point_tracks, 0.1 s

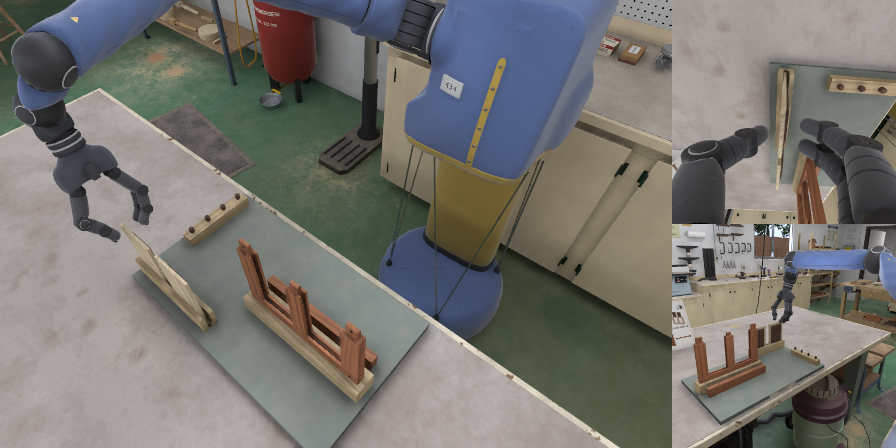R -439 -1 904, 29 77 57, 65 -59 47, 39, tips 0 -32 177, 15 30 178, -15 30 178. Base. Camera 890, -3 -64 -77
0: (89.4, 174.5, 0.836)
1: (112.0, 231.0, 0.890)
2: (137.0, 214.1, 0.918)
3: (0.000, -0.032, 0.177)
4: (0.015, 0.030, 0.178)
5: (-0.015, 0.030, 0.178)
base: (0.000, 0.000, 0.000)

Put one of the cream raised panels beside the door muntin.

0: (92.4, 178.3, 0.841)
1: (114.9, 233.9, 0.896)
2: (139.0, 217.7, 0.922)
3: (0.000, -0.030, 0.177)
4: (0.015, 0.028, 0.178)
5: (-0.015, 0.028, 0.178)
